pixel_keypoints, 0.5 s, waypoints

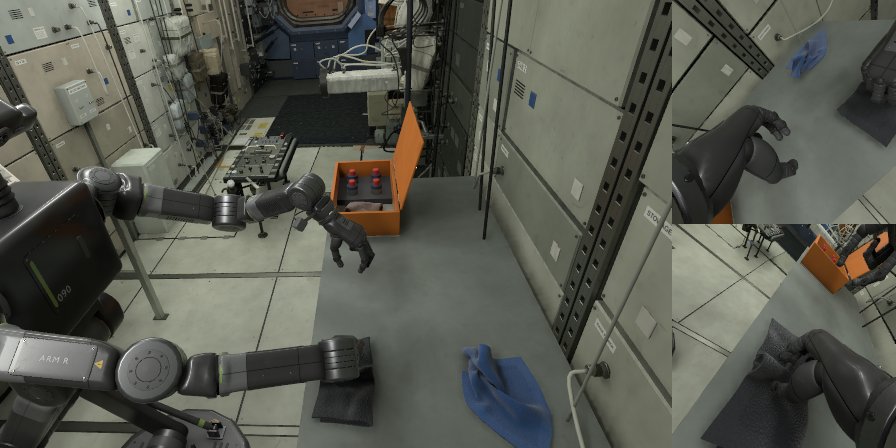R 12 338 902, 8 81 58, 8 -58 81, 19, tips 15 24 125, 24 57 126, 6 58 125, -10 40 66, -21 39 59. L 39 104 1013, 7 83 55, -95 -12 29, 40, tips 15 -20 124, 24 -74 125, 6 -74 125, -10 -40 66, -21 -39 60. Base. Camera 797, -7 -83 -55

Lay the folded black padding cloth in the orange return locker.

R500671502504727510505715493t500504500i500491499m500490500r500500499l500500500 L512502500505558499524562501t500500500i500500500m500500500l500500500 B500500500
